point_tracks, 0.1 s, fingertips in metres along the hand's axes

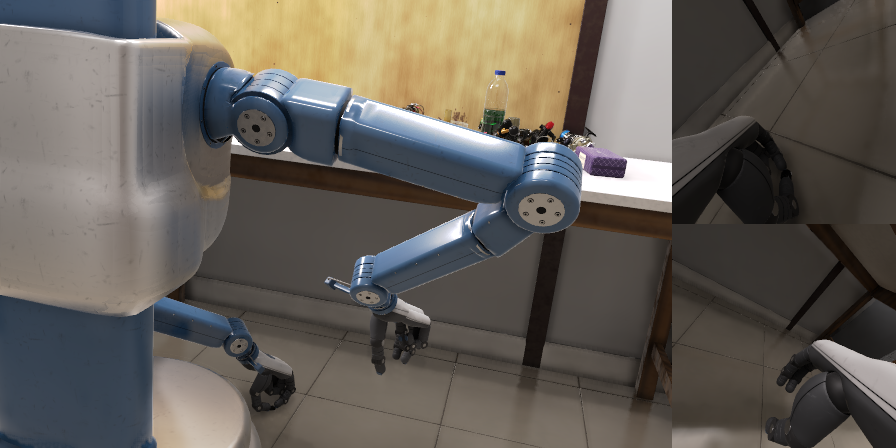R 129 316 1541, -3 95 32, 65 -22 72, 55, tips 22 28 177, 33 105 178, 9 104 178, -14 57 94, -30 55 85. L -184 528 1895, -9 96 27, -76 11 -64, 4, tips 24 -46 155, 26 -83 157, 9 -61 93, -14 -58 83, -30 -58 75. Camera 1040, 8 -96 -28
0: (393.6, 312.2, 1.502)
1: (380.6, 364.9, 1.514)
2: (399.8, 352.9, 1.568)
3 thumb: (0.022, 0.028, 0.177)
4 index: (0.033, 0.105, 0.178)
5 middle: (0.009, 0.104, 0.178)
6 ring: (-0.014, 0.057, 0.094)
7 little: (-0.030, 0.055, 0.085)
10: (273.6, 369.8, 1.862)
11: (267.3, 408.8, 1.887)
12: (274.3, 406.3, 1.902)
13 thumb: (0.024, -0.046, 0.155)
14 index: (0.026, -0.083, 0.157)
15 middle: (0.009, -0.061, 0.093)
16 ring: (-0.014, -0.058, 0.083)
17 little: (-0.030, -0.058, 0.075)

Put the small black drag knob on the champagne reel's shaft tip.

0: (393.6, 312.3, 1.503)
1: (380.5, 364.9, 1.514)
2: (399.8, 352.9, 1.569)
4 index: (0.033, 0.104, 0.178)
10: (273.7, 368.9, 1.862)
11: (268.0, 407.7, 1.888)
12: (273.8, 405.7, 1.900)
13 thumb: (0.025, -0.050, 0.153)
14 index: (0.027, -0.079, 0.155)
15 middle: (0.009, -0.063, 0.092)
16 ring: (-0.015, -0.060, 0.082)
17 little: (-0.030, -0.058, 0.074)
